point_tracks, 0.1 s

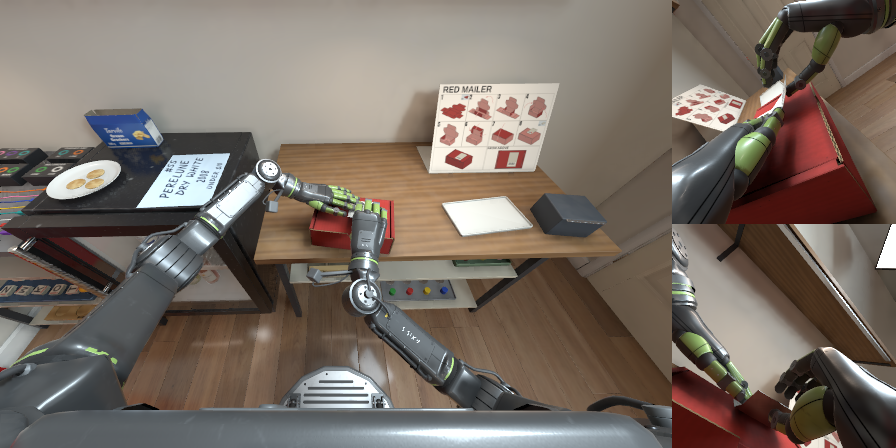R 68 -24 590, 13 -37 92, 7 -92 -38, 20, tips 15 31 124, 21 65 125, 4 65 126, -12 65 122, -28 67 110. L -19 -16 690, 31 63 71, -95 23 21, 27, tips 56 -104 74, 27 -141 100, 4 -150 105, -18 -143 100, -40 -123 85. Base. Head 0 50. Camera 1377, 0 -64 -77
0: (359.5, 232.9, 0.480)
1: (360.1, 221.0, 0.597)
2: (361.9, 206.7, 0.582)
3: (0.015, 0.031, 0.124)
4: (0.021, 0.065, 0.125)
5: (0.004, 0.065, 0.126)
6: (-0.012, 0.065, 0.122)
7: (-0.028, 0.067, 0.110)
10: (313.6, 188.5, 0.605)
11: (321.4, 219.5, 0.695)
12: (336.0, 215.8, 0.685)
13: (0.056, -0.104, 0.074)
14: (0.027, -0.141, 0.100)
15: (0.004, -0.150, 0.105)
16: (-0.018, -0.143, 0.100)
17: (-0.040, -0.123, 0.085)
base: (0.000, 0.000, 0.000)
head: (0.001, 0.873)

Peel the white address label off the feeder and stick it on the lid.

0: (359.2, 232.2, 0.481)
1: (359.9, 220.6, 0.599)
2: (361.7, 206.0, 0.583)
3: (0.015, 0.030, 0.124)
6: (-0.012, 0.066, 0.122)
7: (-0.028, 0.068, 0.110)
10: (314.1, 189.4, 0.609)
11: (320.7, 220.5, 0.698)
12: (334.9, 217.3, 0.690)
14: (0.027, -0.143, 0.096)
15: (0.003, -0.147, 0.108)
16: (-0.018, -0.144, 0.098)
